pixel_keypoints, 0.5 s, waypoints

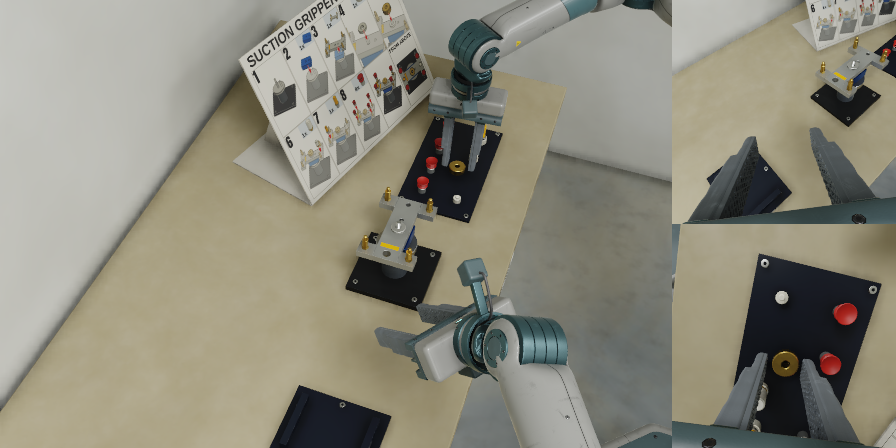R 229 -119 1669, 0 67 74, -96 -21 18, 38. L 91 133 1182, -42 0 91, 83 -42 38, 58. Base. Camera 2062, 1 -67 -75

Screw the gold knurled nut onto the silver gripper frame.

R626339505634416505604407505 L617664500 B500500500
